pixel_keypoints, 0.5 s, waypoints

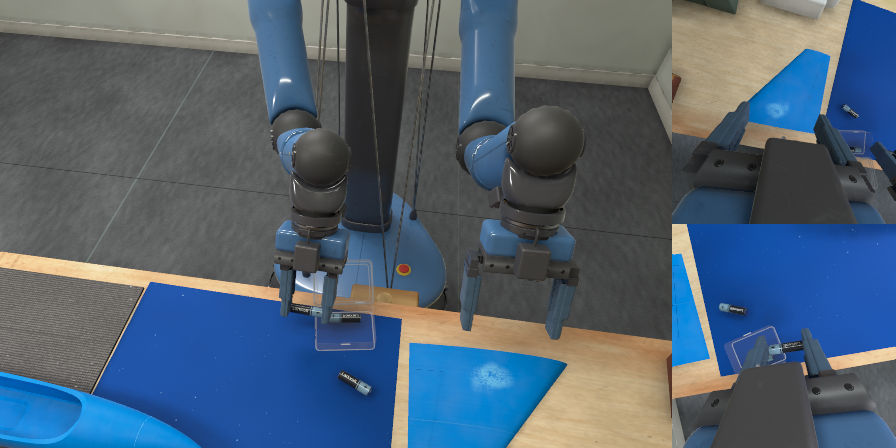R -42 122 752, -10 94 33, -98 -15 12, 49. L 214 119 640, -5 94 35, -99 -8 7, 94. Camera 702, 0 -67 -74

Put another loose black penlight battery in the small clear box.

R508513496527630502489631490 L689508500
